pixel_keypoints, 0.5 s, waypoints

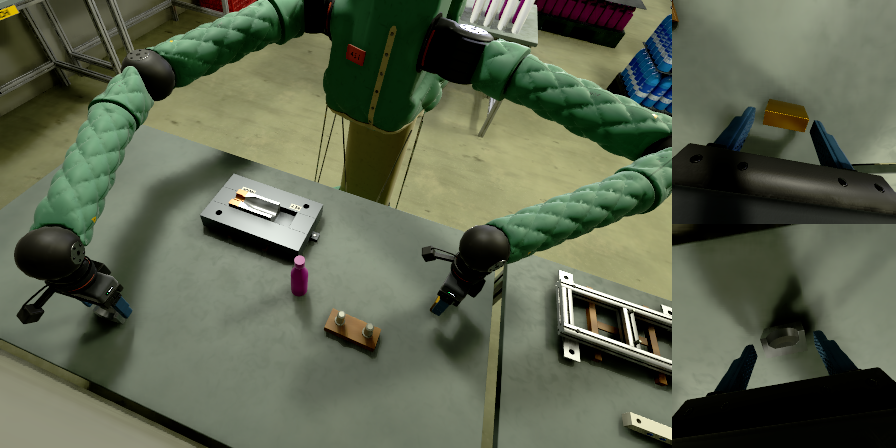R -484 174 719, -9 61 79, -96 -26 8, 77. L 258 172 801, -9 61 79, 59 -61 54, 74. Base. Camera 763, 9 -61 -79

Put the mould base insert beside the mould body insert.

R246582508294632507253613507 L625572512 B500500500
